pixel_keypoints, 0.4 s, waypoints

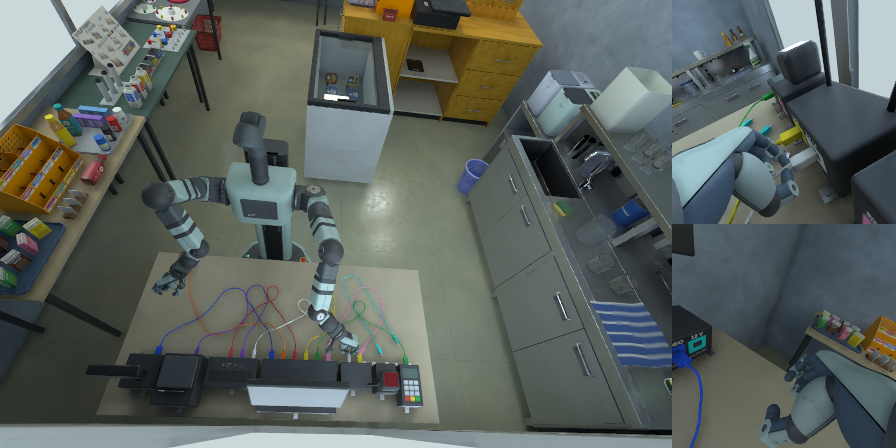R -648 275 1176, -12 85 52, -99 -9 -9, 22, tips 13 15 91, 14 63 92, 5 37 63, -8 33 56. L 53 524 1228, -8 86 51, -99 -1 -13, 0, tips 12 -31 90, 16 -44 92, 5 -38 52, -9 -36 47. Base. Camera 1336, 12 -55 -83

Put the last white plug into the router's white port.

R327570500336605500328605500t500500500i500500500m500500500r500500500 L514666494508696493515696495t504487493i504514491r500500500 B500500500
